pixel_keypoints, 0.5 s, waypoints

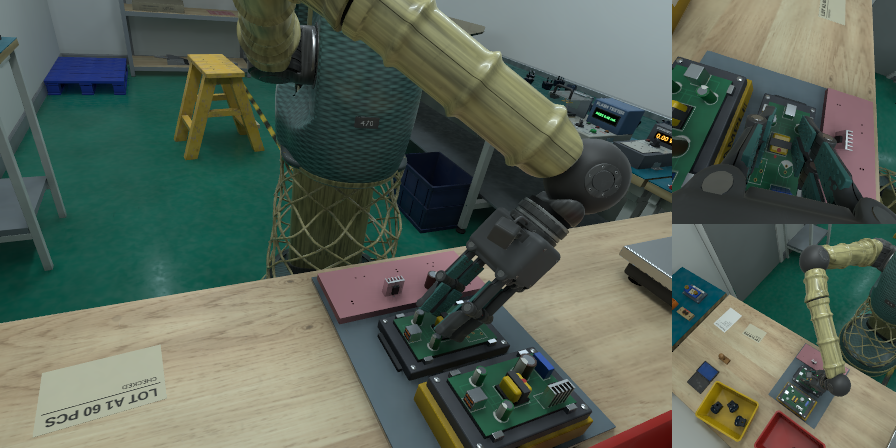R 143 116 530, -63 74 25, -36 -55 75, 32. Camera 441, 11 -82 -56

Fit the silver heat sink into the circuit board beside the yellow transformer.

R680476463
